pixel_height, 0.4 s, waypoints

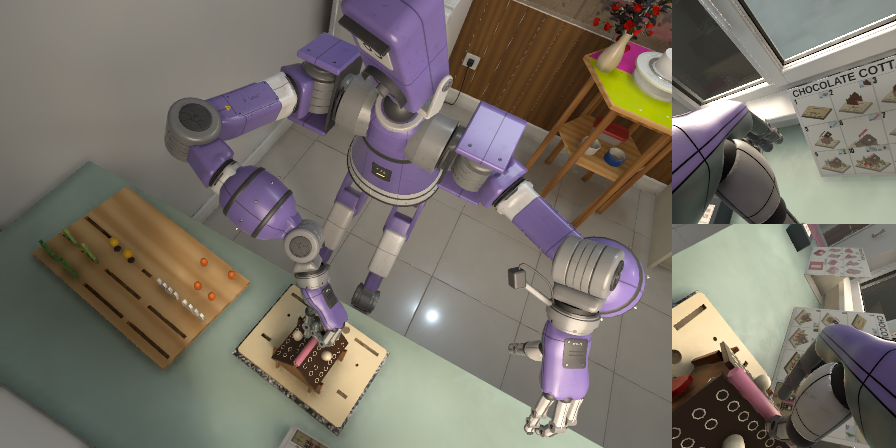R 86 895 322, -26 89 -36, 82 0 -57, 9, tips 15 30 124, 16 64 125, 7 44 73, -10 40 66. L 386 660 177, 0 100 0, -3 0 100, 96, tips 15 12 123, 21 -106 124, 4 -106 125, -13 -107 122. Base. Camera 1057, 12 82 56, 99 -14 0

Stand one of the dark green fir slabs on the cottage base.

R303329171502509499497t500503500i499500500m500500500r500499500 L524386397500500500500 B500500500
